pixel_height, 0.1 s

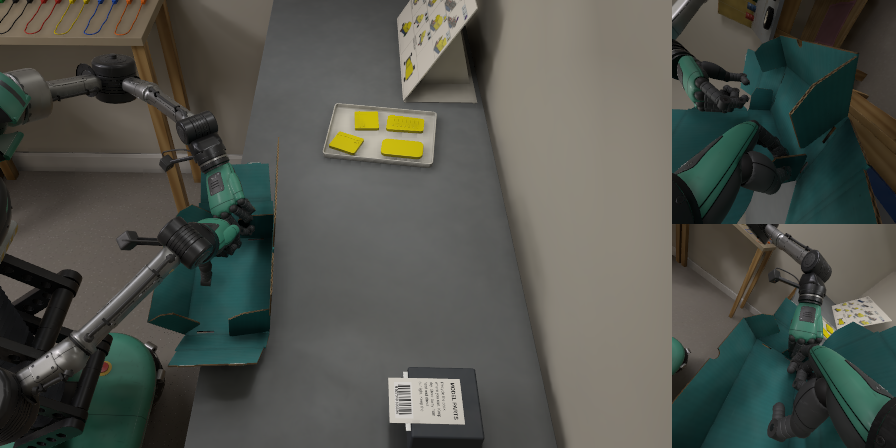R -230 876 712, 2 100 5, 8 -5 100, 30, tips 16 16 107, 16 78 107, 6 44 74, -10 40 66, -21 39 59. L -187 929 849, 53 85 -1, 0 1 100, 0, tips 11 -39 123, 19 -52 125, 8 -51 123, -10 -43 56, -22 -42 51. Base. Camera 973, -1 73 68, 100 1 0

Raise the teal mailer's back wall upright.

R195268124499496493501t500500500i500501500m500500500r500500501l500500500 L248229035501500502500t507473488i500515493m498511494r500500500l500500500 B500500500
